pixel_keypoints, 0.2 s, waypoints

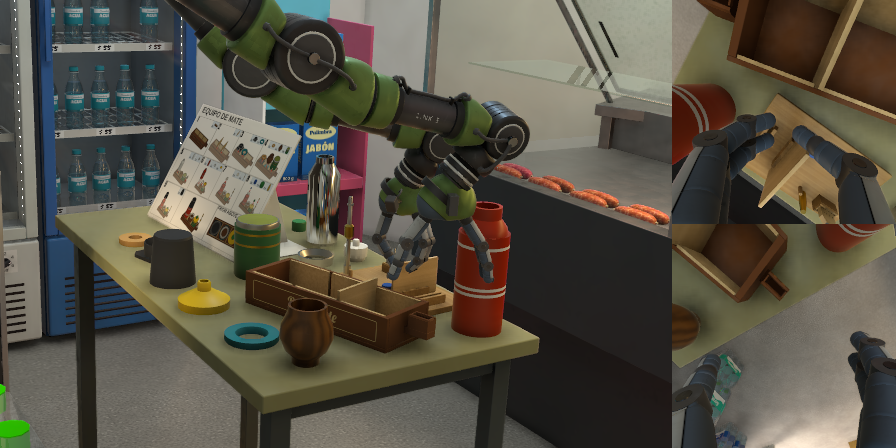R 163 73 1597, -5 96 28, 99 1 14, 126, tips 0 -75 146, 12 74 147, -12 74 147. L 120 68 1828, 0 99 15, -90 -6 42, 17, tips 0 17 145, 12 -17 147, -12 -17 147. Base. Camera 666, 5 -96 -28

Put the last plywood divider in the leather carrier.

R609457500 L567455502560553501577554505t500500500i500501499m500500500 B500500500
